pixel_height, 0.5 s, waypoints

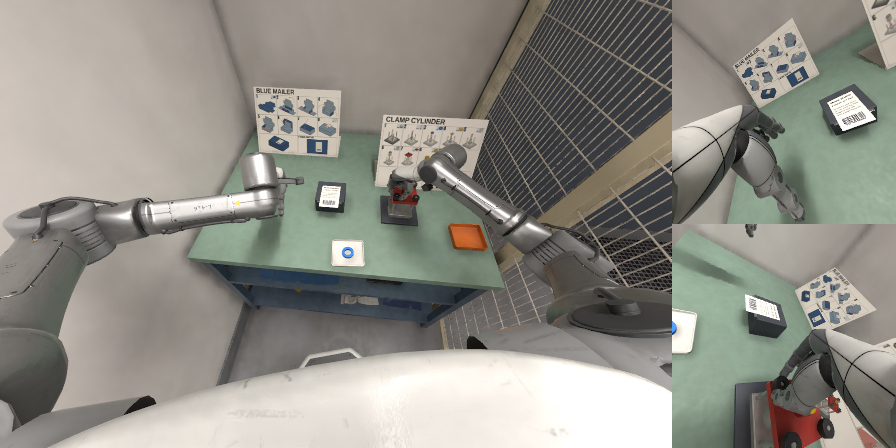R 226 616 569, 2 100 0, -76 1 65, 9, tips 16 33 134, 17 70 135, 7 47 70, -11 45 62. L -174 547 494, 0 100 0, 16 0 -99, 104, tips 9 10 133, 25 -112 135, 6 -113 135, -11 -113 131. Base. Camera 756, 0 82 58, 100 0 0

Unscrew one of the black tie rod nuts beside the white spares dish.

R396194139499481502506t500496500i500504500m500500502r500499502 L282197209500500501500 B500501500
